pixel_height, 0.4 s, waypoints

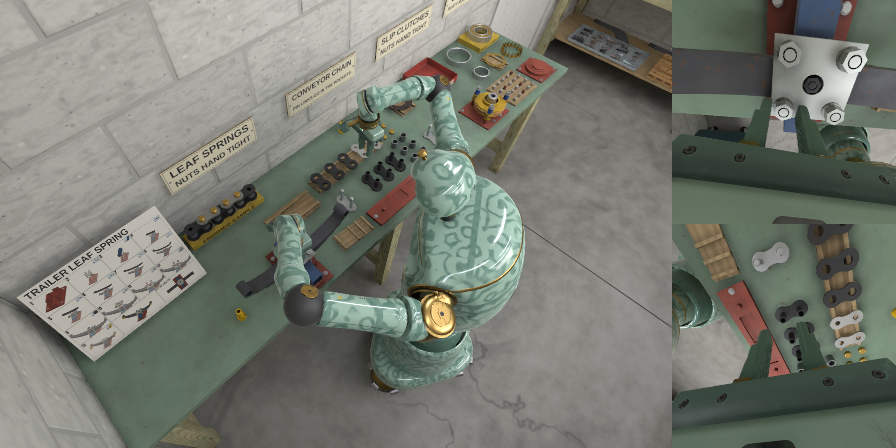R 104 1024 940, 0 100 0, -59 0 81, 31. L -127 1148 569, 0 100 0, 80 0 60, 29. Base. Camera 1268, 0 85 53, 100 0 0

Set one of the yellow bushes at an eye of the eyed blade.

R365148244 L294255162500464501500 B500500500
